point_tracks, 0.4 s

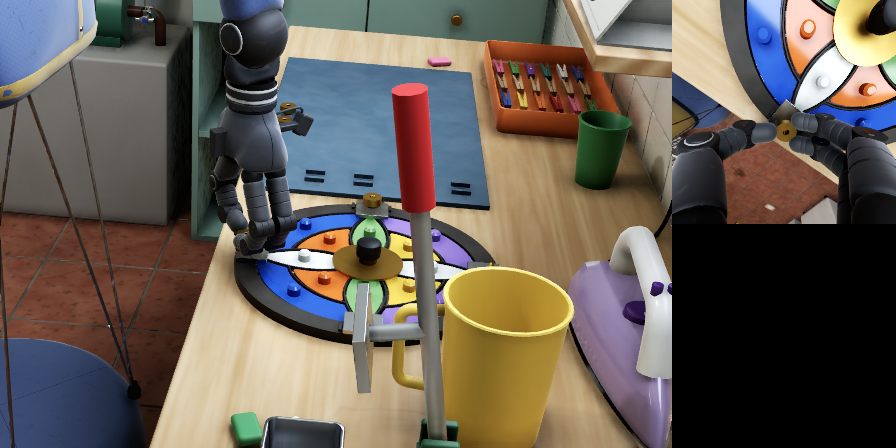R -111 19 1362, -7 88 46, 53 43 -74, 14, tips 0 -20 158, 15 17 161, -15 17 160. Base. Camera 1522, 7 -89 -46
0: (248.3, 149.1, 1.307)
1: (238.4, 232.1, 1.375)
2: (251.4, 244.3, 1.349)
3: (0.000, -0.020, 0.158)
4: (0.015, 0.017, 0.161)
5: (-0.015, 0.017, 0.160)
base: (0.000, 0.000, 0.000)

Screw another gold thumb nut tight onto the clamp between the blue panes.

0: (248.0, 151.9, 1.308)
1: (240.8, 237.2, 1.370)
2: (248.4, 244.4, 1.356)
3: (0.000, -0.015, 0.156)
4: (0.015, 0.012, 0.158)
5: (-0.015, 0.012, 0.158)
